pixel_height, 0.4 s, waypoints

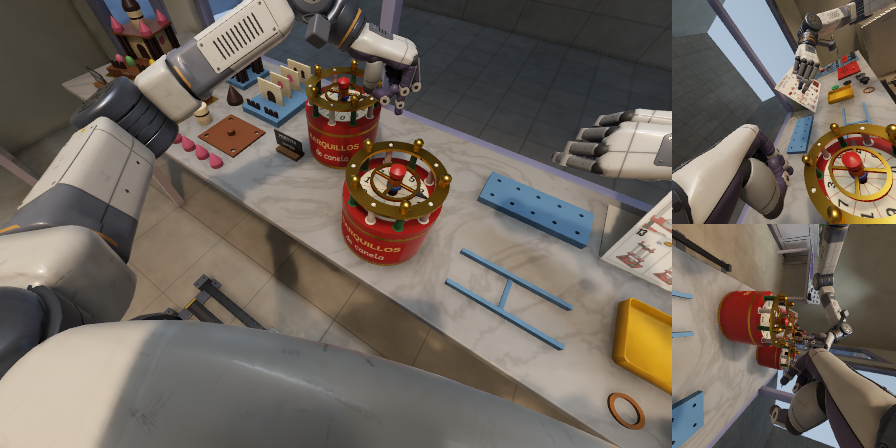R 365 279 301, 7 64 76, -100 0 9, 19, tips 15 23 124, 16 71 126, 7 44 74, -10 40 66, -22 39 60. L 114 286 438, 29 95 -11, -96 29 5, 0, tips 21 -44 80, 18 -45 124, 6 -44 74, -10 -40 67, -22 -39 60. Camera 550, 0 84 55, 100 0 0

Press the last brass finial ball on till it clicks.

R575157271500500500501t500500500i500500500m500500500r500500499l500501500 L338088270500501501500t500500500i500497501m500500500r500500500l500500502
